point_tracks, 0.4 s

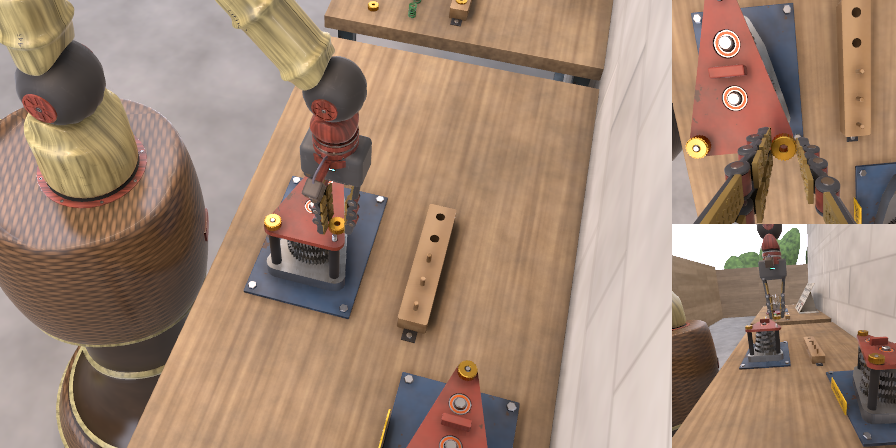R 2 -8 1231, 1 59 81, 94 26 -21, 26. Camera 2018, 0 -59 -80
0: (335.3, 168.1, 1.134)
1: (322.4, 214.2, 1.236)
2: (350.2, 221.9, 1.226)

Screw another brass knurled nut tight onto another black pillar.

0: (333.5, 173.1, 1.143)
1: (322.4, 219.6, 1.243)
2: (345.6, 225.1, 1.237)
